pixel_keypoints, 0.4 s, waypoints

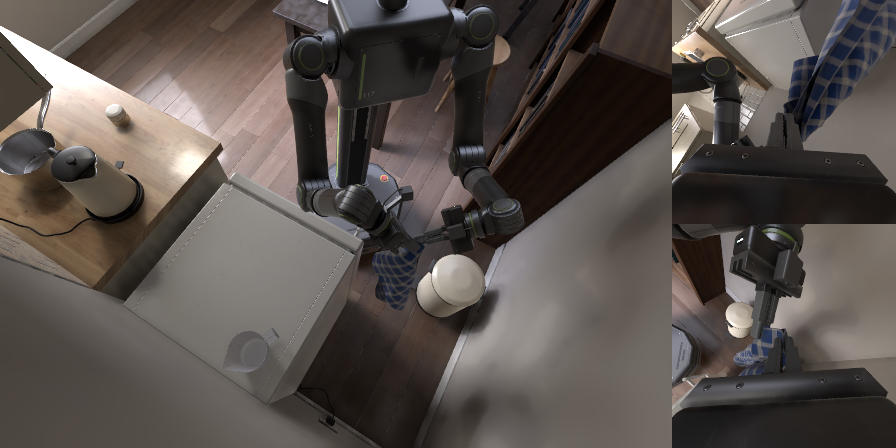R 185 51 837, 69 44 58, 24 62 -75, 4. L 212 40 889, -88 28 37, 31 95 4, 3. Camera 1103, 1 -40 -92

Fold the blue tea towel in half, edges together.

R545498500571520512579540488 L629502500583526500580517500
